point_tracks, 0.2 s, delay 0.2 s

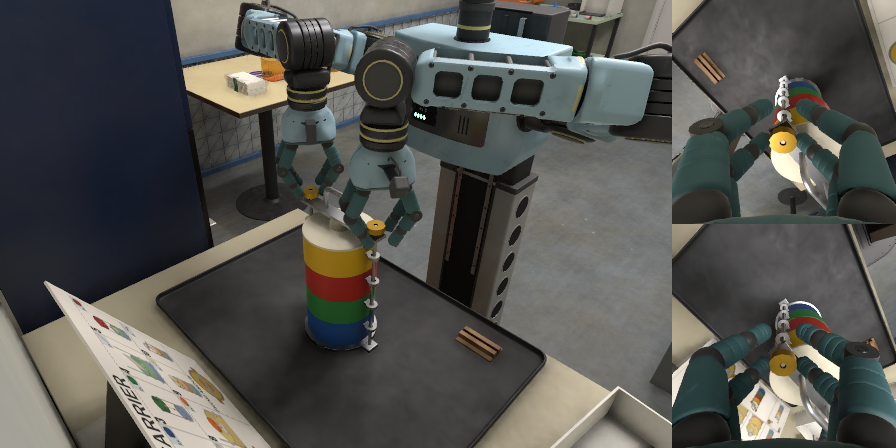R -43 -67 781, 0 84 54, 99 -8 13, 20, tips 18 -19 131, 19 18 131, -19 19 131, -19 -20 132. L 60 10 664, 0 84 55, -99 9 -13, 20, tips 19 18 131, 19 -18 131, -19 -20 131, -19 19 132. Base. Camera 629, 0 -84 -55
0: (306.7, 112.5, 0.716)
1: (296.8, 183.5, 0.779)
2: (321.1, 181.7, 0.784)
3: (0.018, -0.019, 0.131)
4: (0.019, 0.018, 0.131)
5: (-0.019, 0.019, 0.131)
6: (-0.019, -0.020, 0.132)
10: (381.6, 151.6, 0.598)
11: (363.5, 231.3, 0.661)
12: (391.0, 228.7, 0.666)
13: (0.019, 0.018, 0.131)
14: (0.019, -0.018, 0.131)
15: (-0.019, -0.020, 0.131)
16: (-0.019, 0.019, 0.132)
base: (0.000, 0.000, 0.000)

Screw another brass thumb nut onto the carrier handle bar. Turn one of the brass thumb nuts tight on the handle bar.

0: (305.0, 112.2, 0.716)
1: (292.3, 184.4, 0.775)
2: (323.0, 180.0, 0.788)
3: (0.018, -0.024, 0.131)
4: (0.019, 0.024, 0.131)
5: (-0.019, 0.025, 0.130)
6: (-0.019, -0.023, 0.129)
10: (383.7, 151.9, 0.599)
11: (361.8, 233.3, 0.658)
12: (396.7, 227.1, 0.671)
13: (0.019, 0.024, 0.131)
14: (0.019, -0.025, 0.131)
15: (-0.019, -0.023, 0.130)
16: (-0.019, 0.024, 0.131)
